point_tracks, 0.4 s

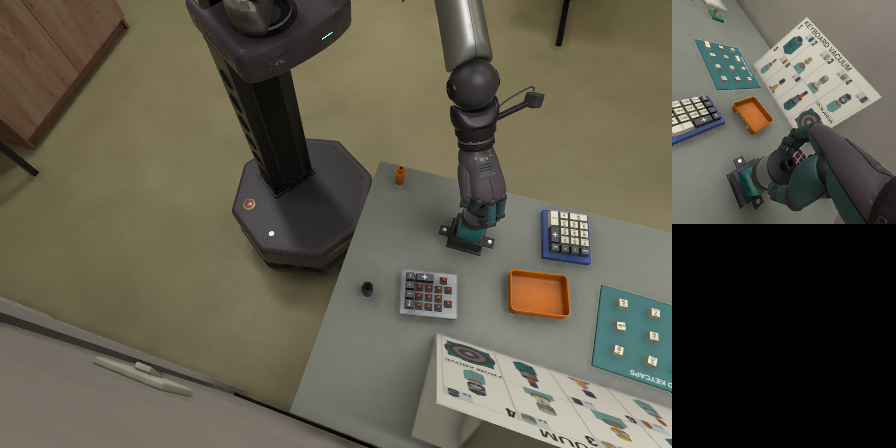R 274 -36 821, 10 42 90, 21 88 -43, 45, tips 16 18 124, 24 77 125, 6 77 125, -10 43 56, -22 41 51. Base. Camera 891, -7 -44 -89
0: (494.6, 170.0, 0.713)
1: (473.7, 189.3, 0.835)
2: (485.8, 218.6, 0.807)
3: (0.016, 0.018, 0.124)
4: (0.024, 0.077, 0.125)
5: (0.006, 0.077, 0.125)
6: (-0.010, 0.043, 0.056)
7: (-0.022, 0.041, 0.051)
base: (0.000, 0.000, 0.000)

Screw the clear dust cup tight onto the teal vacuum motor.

0: (496.9, 168.4, 0.715)
1: (486.7, 193.8, 0.831)
2: (474.7, 213.3, 0.815)
3: (0.017, 0.048, 0.116)
4: (0.022, 0.061, 0.122)
5: (0.005, 0.062, 0.121)
6: (-0.010, 0.043, 0.055)
